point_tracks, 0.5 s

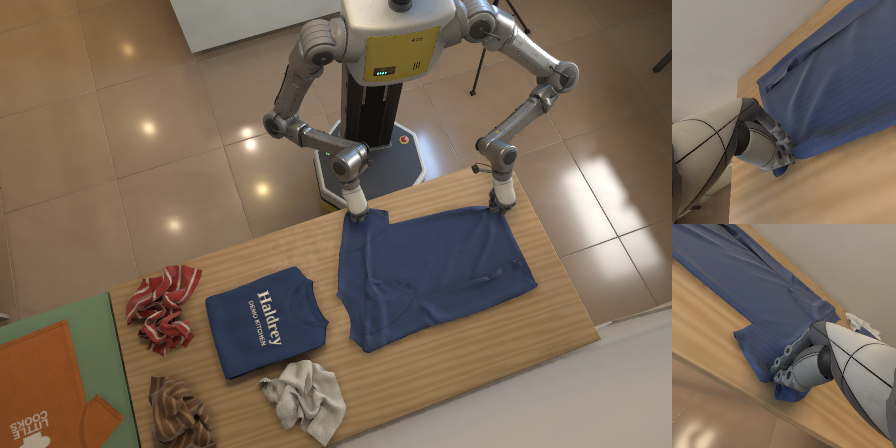R 82 -37 1752, 0 33 94, 33 89 -32, 0, tips 18 46 135, 29 54 136, 7 52 135, -11 51 132. L 561 -59 1760, 0 33 94, -33 -89 31, 0, tips 17 -40 136, 24 -56 136, 8 -55 136, -11 -52 131. Base. Camera 2459, 0 -33 -94
0: (359.8, 199.7, 1.639)
1: (357.2, 210.1, 1.755)
2: (359.2, 215.0, 1.749)
3: (0.018, 0.046, 0.135)
4: (0.029, 0.054, 0.136)
5: (0.007, 0.052, 0.135)
6: (-0.011, 0.051, 0.132)
10: (502.9, 193.5, 1.647)
11: (491.0, 204.1, 1.764)
12: (493.4, 209.0, 1.757)
13: (0.017, -0.040, 0.136)
14: (0.024, -0.056, 0.136)
15: (0.008, -0.055, 0.136)
16: (-0.011, -0.052, 0.131)
base: (0.000, 0.000, 0.000)

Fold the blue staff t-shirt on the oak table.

0: (360.8, 199.5, 1.617)
1: (358.0, 210.0, 1.733)
2: (360.0, 215.0, 1.727)
3: (0.020, 0.069, 0.125)
4: (0.022, 0.040, 0.130)
5: (0.006, 0.047, 0.133)
6: (-0.011, 0.052, 0.131)
10: (503.8, 193.1, 1.642)
11: (491.7, 203.7, 1.758)
12: (494.1, 208.7, 1.752)
13: (0.020, -0.067, 0.125)
14: (0.022, -0.043, 0.130)
15: (0.006, -0.046, 0.132)
